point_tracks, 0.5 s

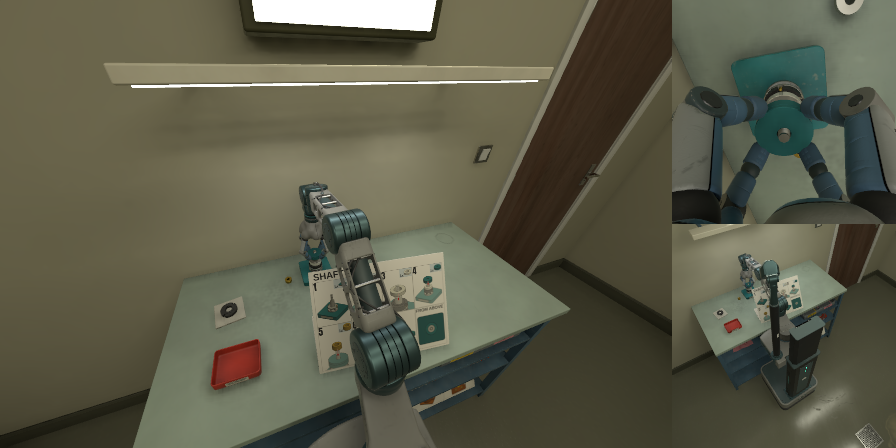R -87 114 916, 0 83 56, -60 45 -67, 51, tips 0 -35 157, 35 0 157, 0 36 157, -35 0 158. Base. Camera 727, 0 -83 -56
0: (312.2, 226.7, 0.849)
1: (319.4, 246.3, 0.940)
2: (307.8, 255.5, 0.892)
3: (0.000, -0.035, 0.157)
4: (0.035, 0.000, 0.157)
5: (0.000, 0.036, 0.157)
6: (-0.035, 0.000, 0.158)
base: (0.000, 0.000, 0.000)

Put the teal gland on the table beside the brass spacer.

0: (298.8, 224.9, 0.787)
1: (306.6, 247.0, 0.873)
2: (296.2, 254.9, 0.835)
3: (0.000, -0.023, 0.153)
4: (0.016, 0.000, 0.150)
5: (0.000, 0.018, 0.151)
6: (-0.015, 0.000, 0.150)
